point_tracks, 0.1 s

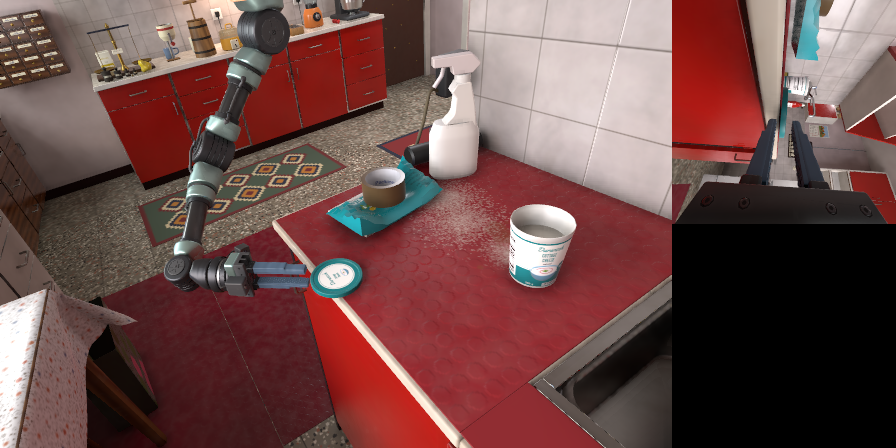R -64 96 731, 97 -1 -22, -14 -81 -57, 22. Camera 492, -14 -81 -57
0: (240.5, 273.7, 0.758)
1: (302.4, 283.1, 0.743)
2: (298.1, 266.6, 0.719)

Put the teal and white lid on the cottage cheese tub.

0: (244.3, 274.5, 0.756)
1: (306.3, 283.3, 0.740)
2: (302.4, 268.0, 0.718)
